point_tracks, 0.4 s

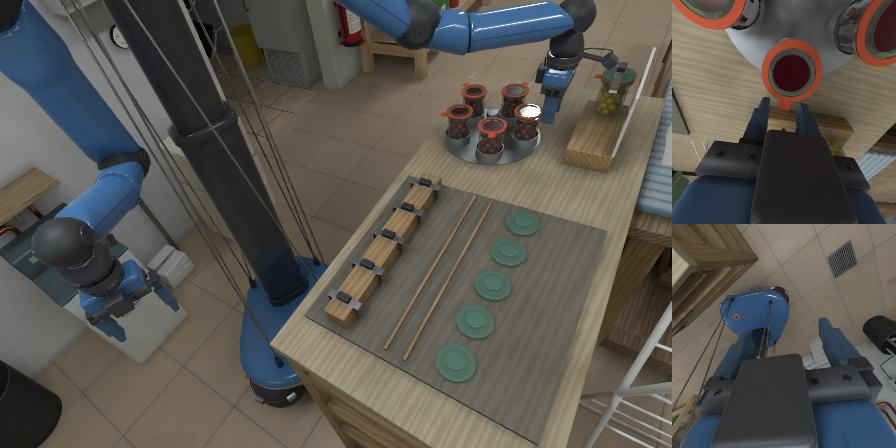R -354 175 735, 19 66 73, -84 49 -23, 94. L 521 -272 955, 19 66 73, 55 -69 47, 40. Base. Camera 719, -19 -66 -73
0: (106.4, 280.8, 0.647)
1: (174.0, 300.2, 0.748)
2: (115.9, 333.4, 0.721)
10: (561.2, 64.2, 0.868)
11: (553.2, 104.5, 0.970)
12: (546.0, 118.0, 0.941)
base: (0.000, 0.000, 0.000)

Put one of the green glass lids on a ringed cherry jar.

10: (562.3, 59.4, 0.850)
11: (554.7, 101.1, 0.951)
12: (546.0, 114.6, 0.924)
